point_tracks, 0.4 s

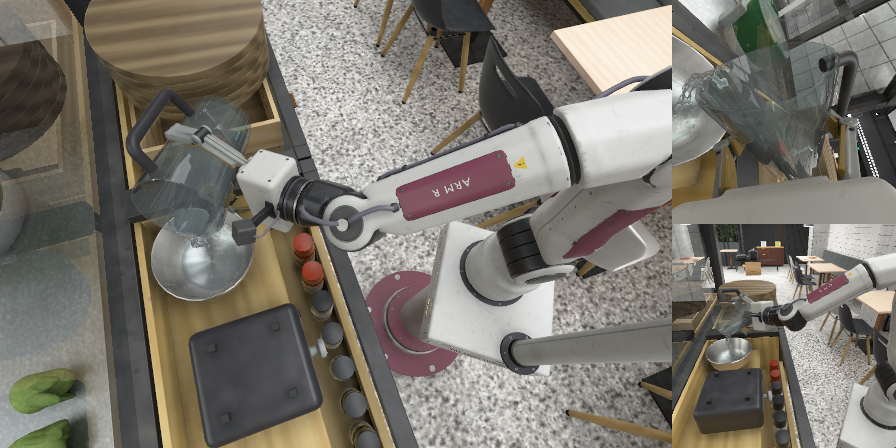R -218 -90 537, -88 -31 35, -10 -62 -78, 111. Camera 1691, 5 -39 -92
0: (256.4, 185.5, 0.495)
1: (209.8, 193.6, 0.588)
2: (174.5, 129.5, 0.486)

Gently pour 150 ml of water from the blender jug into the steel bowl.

0: (256.6, 185.2, 0.494)
1: (208.9, 191.1, 0.584)
2: (175.7, 131.4, 0.487)
